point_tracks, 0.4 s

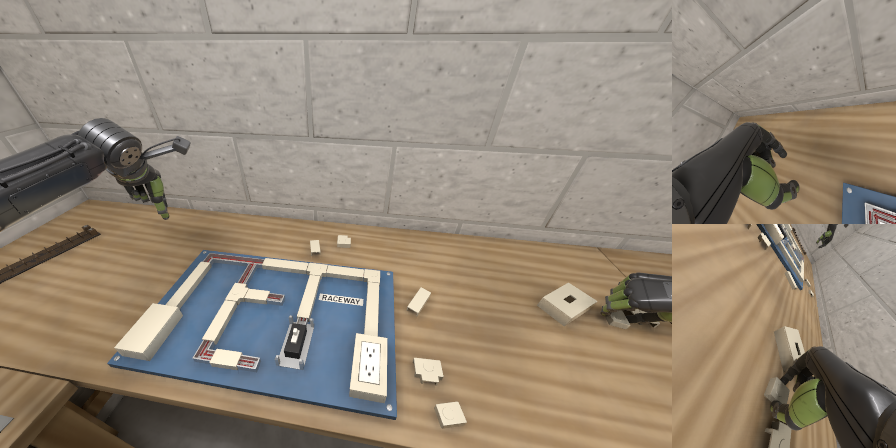R 598 193 543, 6 58 81, -93 -26 26, 13, tips 15 27 124, 15 66 125, 6 43 71, -10 40 63, -21 39 57. L -422 -38 629, 0 80 60, 52 51 -68, 22, tips 15 -21 124, 15 -73 125, 6 -43 74, -10 -40 66, -21 -39 59. Base. Camera 497, 0 -80 -60
0: (675.0, 294.0, 0.446)
1: (627.3, 317.1, 0.539)
2: (608.3, 311.6, 0.547)
3: (0.015, 0.027, 0.124)
4: (0.015, 0.066, 0.125)
5: (0.006, 0.043, 0.071)
6: (-0.010, 0.040, 0.063)
7: (-0.021, 0.039, 0.057)
10: (141.0, 161.5, 0.557)
11: (163.6, 211.8, 0.615)
12: (162.6, 203.7, 0.644)
13: (0.015, -0.021, 0.124)
14: (0.015, -0.073, 0.125)
15: (0.006, -0.043, 0.074)
16: (-0.010, -0.040, 0.066)
17: (-0.021, -0.039, 0.059)
base: (0.000, 0.000, 0.000)

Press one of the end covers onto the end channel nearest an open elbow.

0: (685.5, 283.3, 0.426)
1: (629.6, 308.0, 0.521)
2: (617.7, 304.8, 0.525)
3: (0.016, 0.039, 0.121)
4: (0.017, 0.054, 0.122)
5: (0.006, 0.043, 0.066)
6: (-0.010, 0.040, 0.059)
7: (-0.021, 0.039, 0.054)
10: (140.9, 161.5, 0.557)
11: (163.6, 211.8, 0.615)
12: (162.6, 203.7, 0.643)
